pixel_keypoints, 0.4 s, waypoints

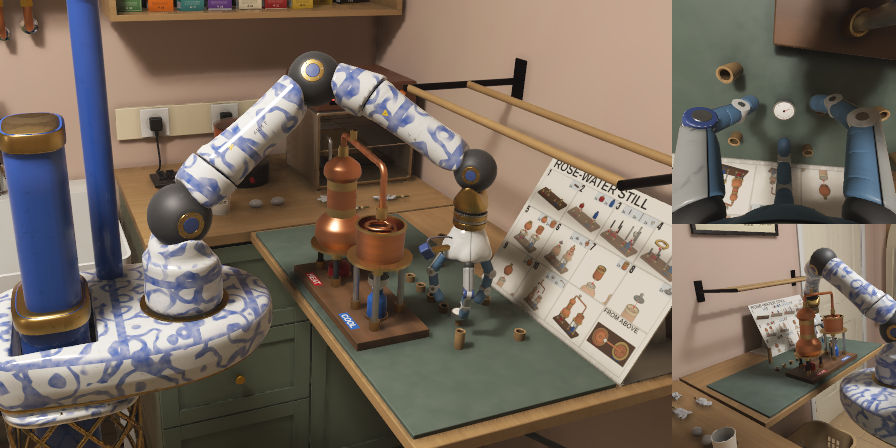R 231 142 1366, -4 93 36, 2 -36 93, 66, tips 0 -41 146, 36 21 147, -35 21 146. Base. Camera 708, 3 -92 -38

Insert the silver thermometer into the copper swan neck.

R629532503625636506620607500t500505500i496497500m504498500 B500500500
